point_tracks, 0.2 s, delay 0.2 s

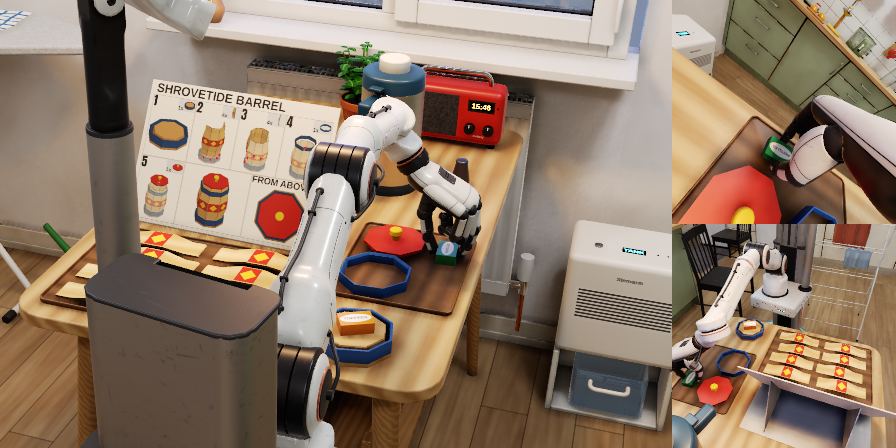R 225 46 2046, -3 88 47, 97 14 -18, 19, tips 21 37 176, 22 93 178, 10 61 95, -14 58 85, -30 57 77. Base. Camera 1772, 4 -88 -47
0: (452.6, 192.5, 1.990)
1: (437.7, 244.8, 2.049)
2: (456.9, 247.5, 2.042)
3: (0.021, 0.037, 0.176)
4: (0.022, 0.093, 0.178)
5: (0.010, 0.061, 0.095)
6: (-0.014, 0.058, 0.085)
7: (-0.030, 0.057, 0.077)
base: (0.000, 0.000, 0.000)

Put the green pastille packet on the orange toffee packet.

0: (451.6, 180.7, 1.964)
1: (439.9, 234.1, 2.024)
2: (451.7, 236.1, 2.018)
3: (0.022, 0.049, 0.174)
4: (0.023, 0.082, 0.175)
5: (0.010, 0.061, 0.091)
6: (-0.014, 0.059, 0.080)
7: (-0.030, 0.059, 0.073)
